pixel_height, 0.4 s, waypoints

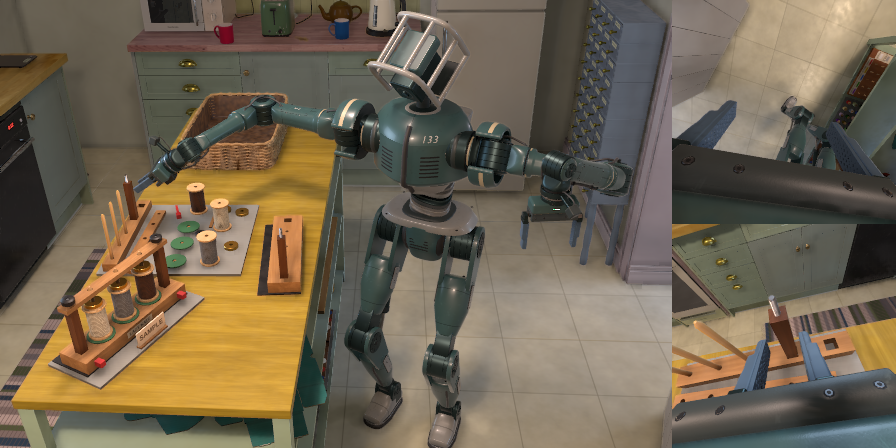R -631 1026 1950, -82 58 5, 6 0 100, 36. L 497 960 1476, 1 100 -1, -100 1 -2, 110. Base. Camera 1179, -1 52 86, 100 3 0

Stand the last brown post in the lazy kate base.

R127192124500500501500 L547241219 B500500500
